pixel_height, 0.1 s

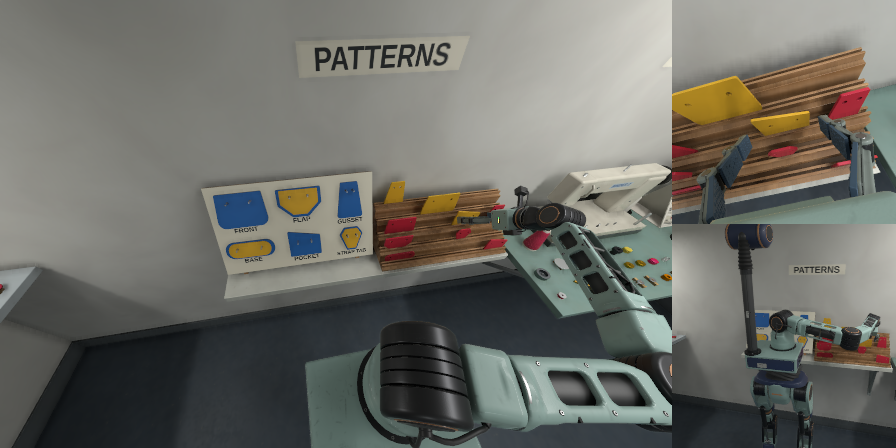R 518 601 573, -12 71 69, 98 0 18, 112. Base. Head -10 48. Camera 772, 0 74 67, 100 0 0

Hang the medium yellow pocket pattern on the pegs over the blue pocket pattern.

R474217170500500500500 B500500500
